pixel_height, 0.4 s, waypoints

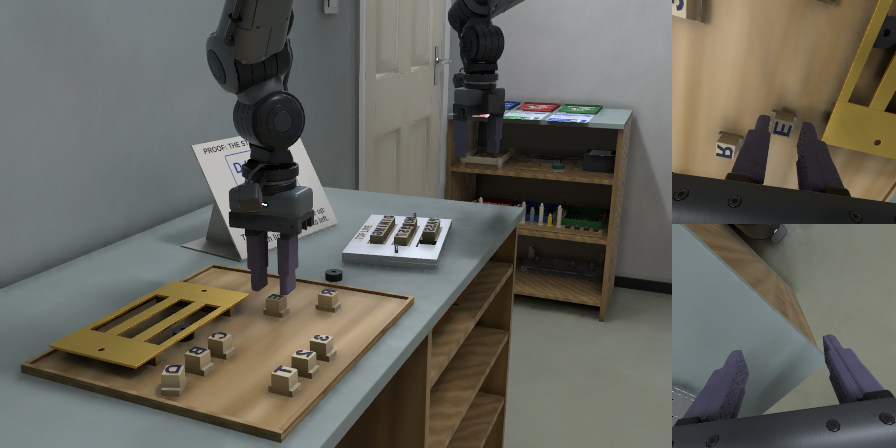R 286 269 1472, 0 100 0, 87 0 48, 74. L -82 329 875, 0 100 0, -93 0 36, 29. Base. Camera 382, 0 28 96, 100 1 0

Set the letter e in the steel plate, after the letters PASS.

R476148113 L273297029500509500500 B500500500
